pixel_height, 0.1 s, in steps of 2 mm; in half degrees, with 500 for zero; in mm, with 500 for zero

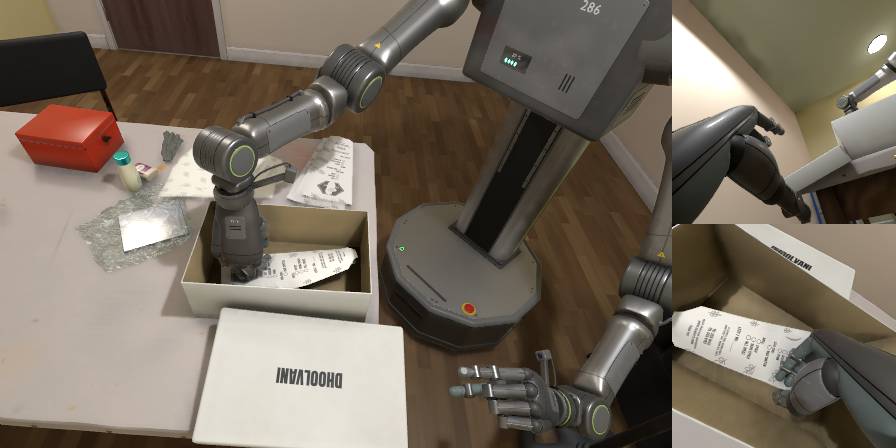R -104 614 477, 12 87 48, -3 49 -87, 12, tips 17 41 148, 25 70 149, 5 70 149, -15 71 145, -33 74 130. L 255 630 225, -98 19 7, 20 97 16, 77, tips 18 10 148, 25 -122 149, 7 -48 76, -12 -44 70, -25 -45 64. Camera 1367, 5 74 67, 100 -7 0

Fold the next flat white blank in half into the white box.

R263251375500500500501t500500500i500500500m500500500r500501500l500500500 L462384369500500500499t501500500i500500500m500500501r500500499l500500500
